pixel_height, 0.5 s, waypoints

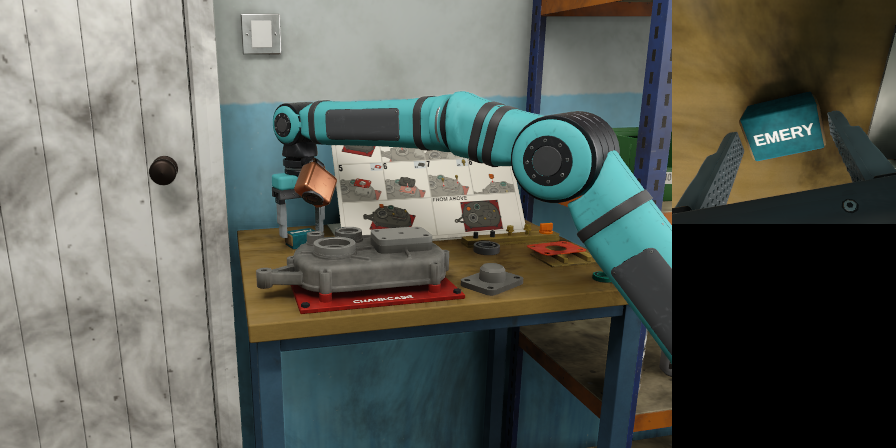R -79 324 1199, 0 100 0, 89 0 46, 73. Camera 360, 0 25 97, 100 2 0

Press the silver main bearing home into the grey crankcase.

R315172159500548501500
